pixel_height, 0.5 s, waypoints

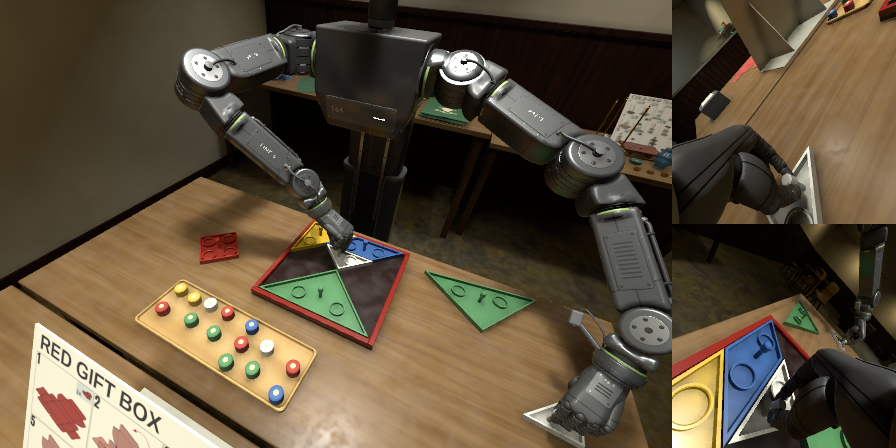R 47 546 576, 3 100 -5, 93 -5 -36, 2, tips 13 28 104, 13 49 105, 6 38 53, -8 35 48, -18 35 44. L 426 559 196, 0 100 0, 74 0 67, 2, tips 13 -29 104, 13 -49 106, 5 -37 60, -9 -34 53, -18 -33 48. Base. Camera 594, 4 63 78, 100 -7 0

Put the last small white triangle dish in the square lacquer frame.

R339246048500500500498t501509497i502490496m500500500r500500500l500500500 L557413036500500500499t501489497i502512496m500500494r500500497l500499496 B500500500
